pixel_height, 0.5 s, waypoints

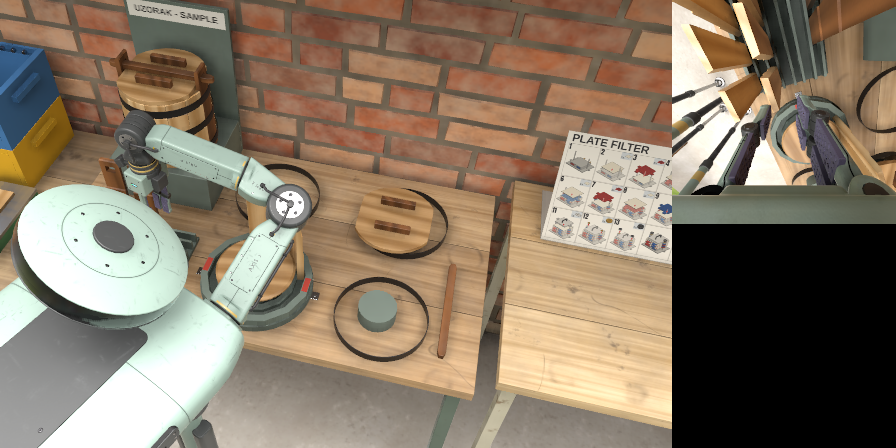R -396 1169 1062, 0 100 0, 50 0 87, 33. Base. Camera 1423, 2 75 66, 100 -3 0

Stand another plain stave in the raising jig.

R145212251499467500500
